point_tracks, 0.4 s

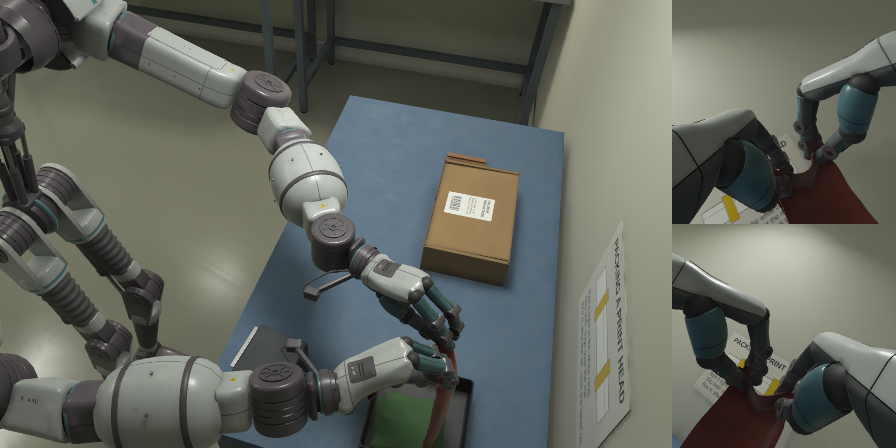R 158 240 896, 79 32 52, 59 -61 -53, 0, tips 23 57 150, 30 75 156, 5 70 156. L 175 188 946, 62 77 11, -47 26 84, 0, tips 23 -55 150, 30 -74 156, 6 -70 155. Base. Camera 1939, 0 -68 -74
0: (377.8, 360.2, 0.833)
1: (430.9, 378.4, 0.901)
2: (439.6, 372.4, 0.890)
3: (0.023, 0.057, 0.150)
4: (0.030, 0.075, 0.156)
5: (0.005, 0.070, 0.156)
10: (395.8, 280.9, 0.933)
11: (436.4, 336.6, 0.954)
12: (443.9, 335.4, 0.937)
13: (0.023, -0.055, 0.150)
14: (0.030, -0.074, 0.156)
15: (0.006, -0.070, 0.155)
base: (0.000, 0.000, 0.000)

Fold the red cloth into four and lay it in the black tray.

0: (353.1, 349.6, 0.830)
1: (407.9, 367.4, 0.899)
2: (416.4, 361.2, 0.888)
3: (0.025, 0.066, 0.146)
4: (0.030, 0.068, 0.155)
5: (0.006, 0.069, 0.155)
10: (373.2, 270.2, 0.929)
11: (414.9, 325.7, 0.952)
12: (422.2, 324.2, 0.935)
13: (0.025, -0.066, 0.146)
14: (0.029, -0.068, 0.155)
15: (0.006, -0.069, 0.155)
